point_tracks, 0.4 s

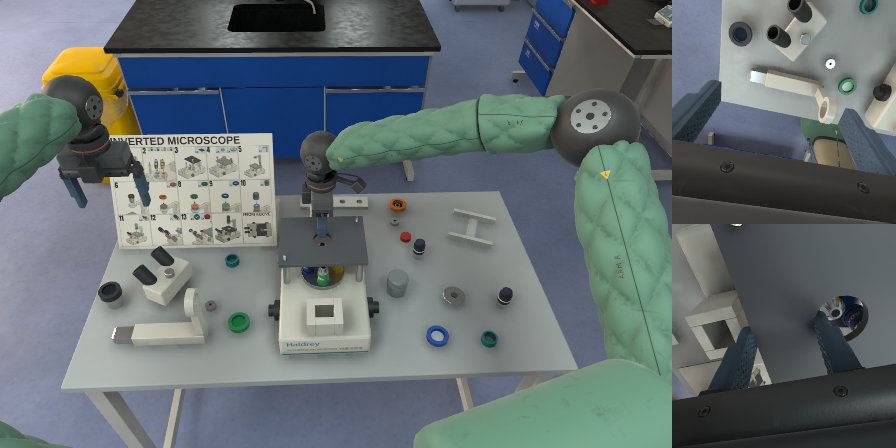R -34 -1 1125, -2 71 70, 5 70 -71, 53. L -427 -47 902, -2 71 71, 100 -3 5, 110. Camera 950, 2 -71 -71
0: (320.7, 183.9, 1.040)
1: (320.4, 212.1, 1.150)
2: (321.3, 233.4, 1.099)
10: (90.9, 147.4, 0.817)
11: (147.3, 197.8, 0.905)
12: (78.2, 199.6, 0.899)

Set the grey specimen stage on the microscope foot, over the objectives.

0: (320.5, 184.3, 1.040)
1: (320.2, 210.9, 1.155)
2: (321.3, 235.7, 1.094)
10: (90.9, 147.4, 0.817)
11: (147.2, 197.8, 0.905)
12: (78.1, 199.5, 0.898)
